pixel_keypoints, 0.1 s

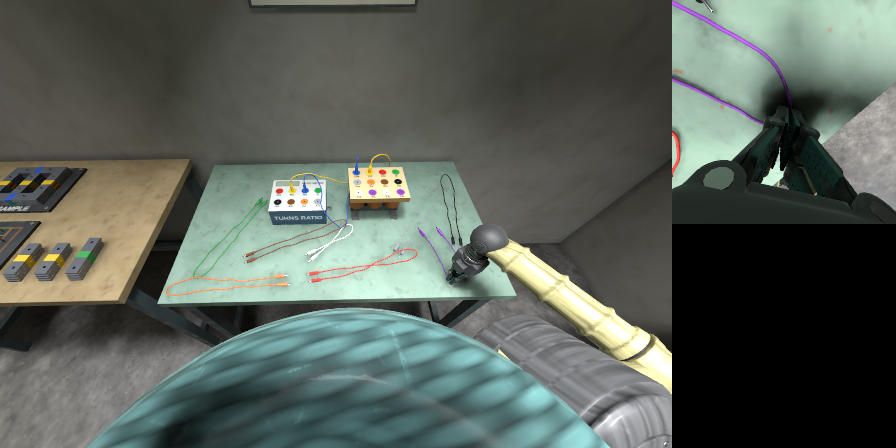R 409 181 848, 0 60 80, 45 71 -54, 3. Base. Head -16 53. Camera 809, 0 -60 -80

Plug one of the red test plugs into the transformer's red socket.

R632552499616575496619579503 B500500500 E500500
